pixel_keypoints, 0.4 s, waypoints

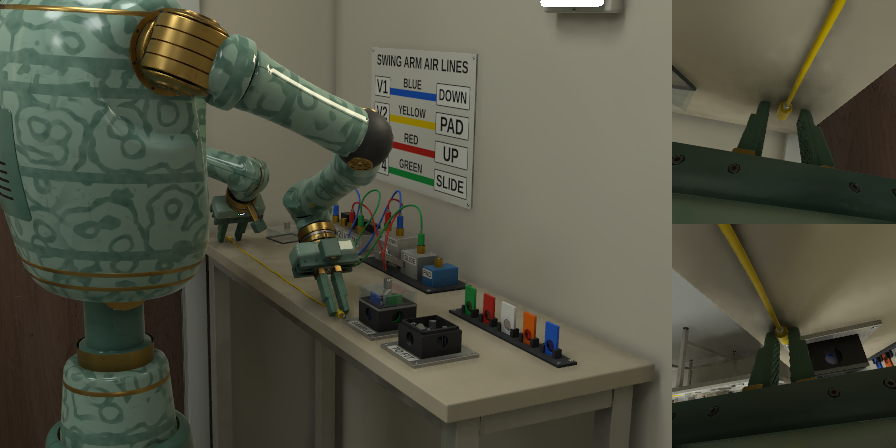R 3 144 1638, 26 87 -41, 91 -8 40, 11. L -243 26 2169, -26 63 73, -91 9 -40, 30. Base. Camera 507, 1 -98 -21

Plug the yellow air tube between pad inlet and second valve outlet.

R484532500496624501506621498 L404465500389516503398515498
